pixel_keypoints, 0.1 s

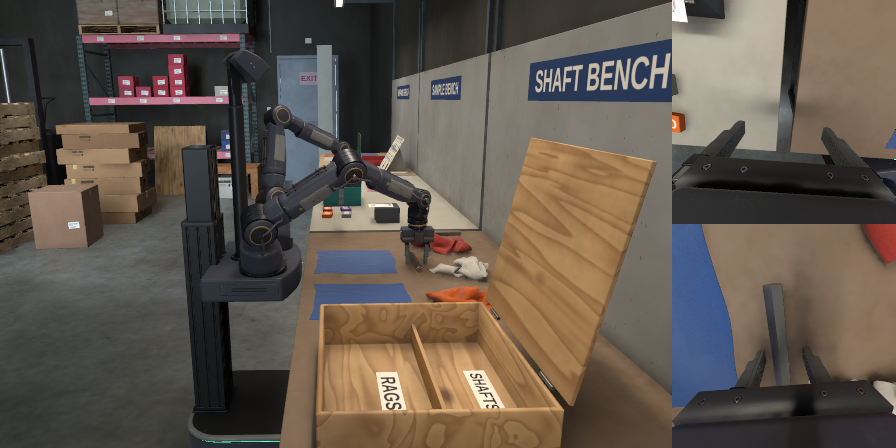R 283 129 1850, 1 97 23, 100 -1 2, 52. L 22 -106 2308, 1 97 23, 1 23 -97, 110. Base. Camera 1374, -1 -97 -23

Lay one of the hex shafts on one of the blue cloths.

R580504500575553500583553499 L504422500 B500500500
